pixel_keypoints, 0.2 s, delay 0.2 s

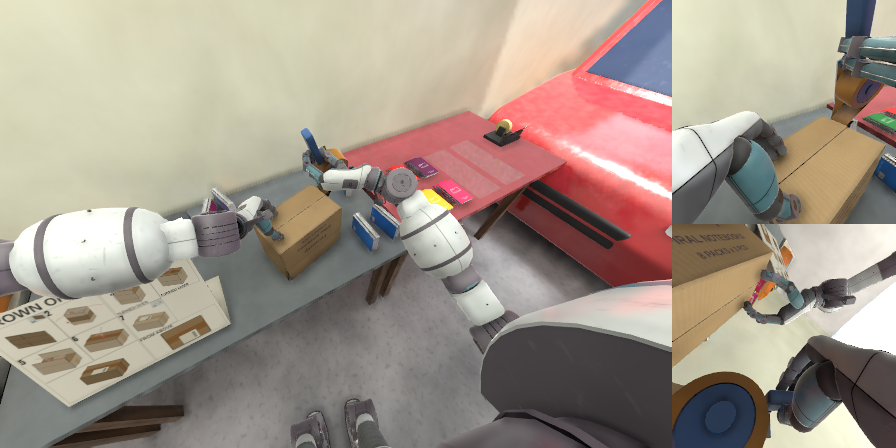R -58 -194 665, -58 -70 41, -81 42 -42, 17, tips 13 36 153, 30 68 152, 6 78 155. L -188 1 706, 36 37 85, 40 77 -51, 69, tips 21 -13 153, 30 -103 154, 5 -103 154. Base. Head -14 52. Camera 769, 0 -62 -78

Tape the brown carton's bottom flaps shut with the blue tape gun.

R497443478474401462468408478t522532490i500497499m500481491 L413477508444520504435484510t498507501i500500500m499495501 B500500500 E499500
